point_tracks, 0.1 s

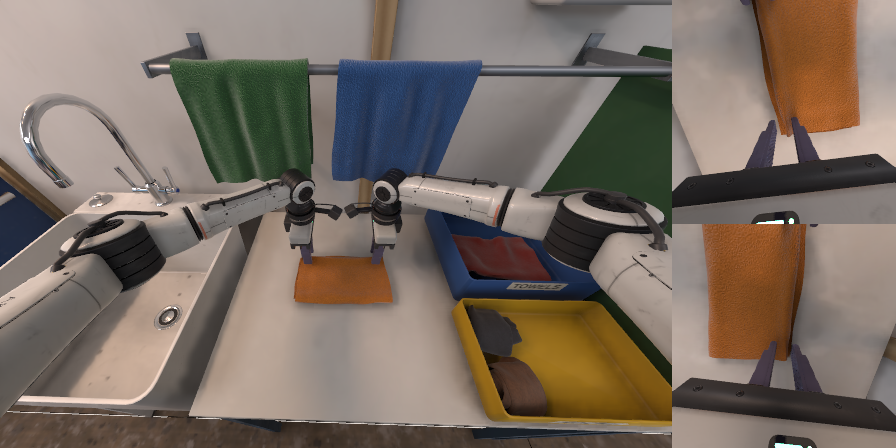R 118 93 670, 0 67 74, 4 -74 67, 28. L -82 93 670, 0 67 74, -3 74 -67, 29. Base. Head 0 45. Camera 1357, 0 -71 -71
0: (380.4, 227.8, 0.581)
1: (375.0, 260.9, 0.654)
2: (373.7, 247.6, 0.686)
10: (303.2, 227.8, 0.581)
11: (306.6, 260.9, 0.654)
12: (308.5, 247.3, 0.687)
base: (0.000, 0.000, 0.000)
head: (0.000, 0.787)

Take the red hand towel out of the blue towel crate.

0: (380.8, 225.0, 0.573)
1: (375.3, 258.7, 0.646)
2: (374.0, 245.2, 0.678)
10: (302.7, 225.4, 0.573)
11: (306.3, 258.9, 0.647)
12: (308.2, 245.2, 0.679)
head: (0.002, 0.787)
